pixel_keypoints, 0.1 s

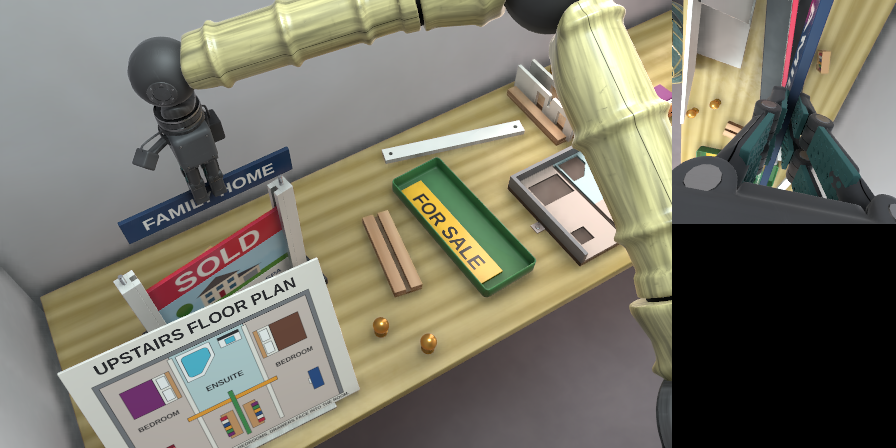R -202 -59 992, 7 58 81, -49 -69 53, 7. Base. Camera 1144, -6 -58 -81

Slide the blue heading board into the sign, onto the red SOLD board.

R341392513364473514357462510
